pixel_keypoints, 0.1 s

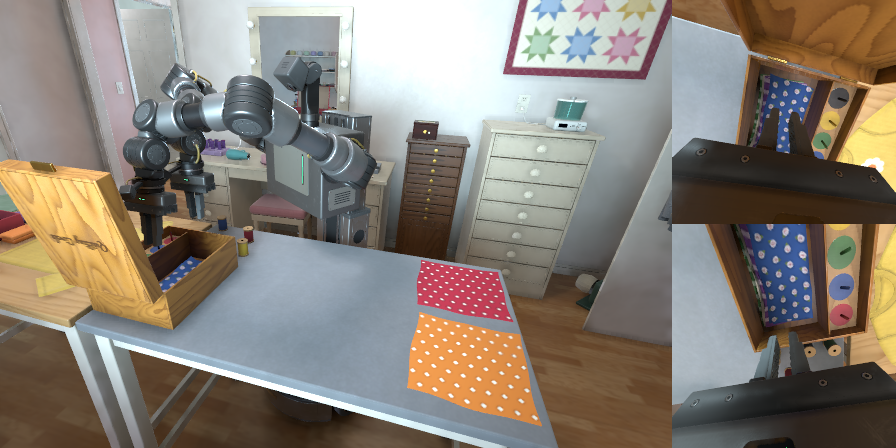R -402 -30 961, -4 92 39, -97 -13 21, 15. L -446 40 811, -8 96 26, -97 -13 21, 15. Base. Camera 590, 3 -91 -42

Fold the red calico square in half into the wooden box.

R356423503371484500352480506 L314450499307520505330525499
